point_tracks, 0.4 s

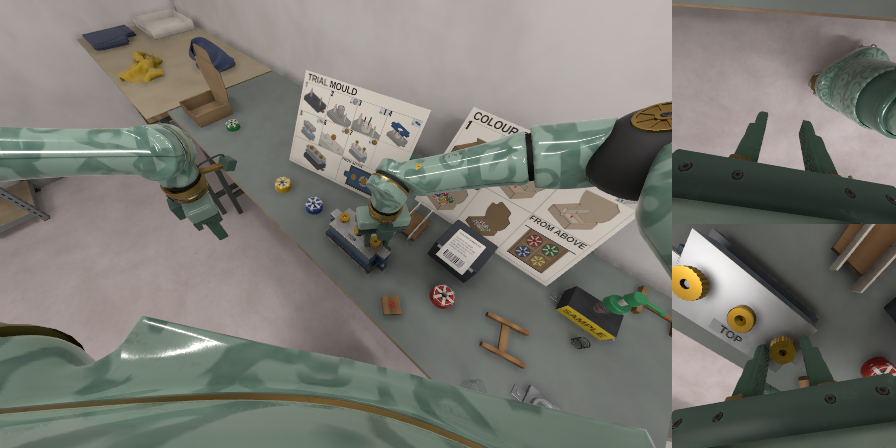R 102 44 600, 0 57 82, 99 -8 6, 38. L -267 6 531, 0 56 83, 56 69 -46, 39. Base. Camera 613, 0 -56 -83
0: (382.6, 211.4, 0.502)
1: (363.7, 241.0, 0.599)
2: (385.9, 239.0, 0.602)
10: (189.8, 189.9, 0.431)
11: (221.4, 235.0, 0.517)
12: (212.9, 217.0, 0.544)
base: (0.000, 0.000, 0.000)

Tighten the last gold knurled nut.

0: (382.4, 211.3, 0.502)
1: (370.8, 240.4, 0.599)
2: (378.5, 239.6, 0.601)
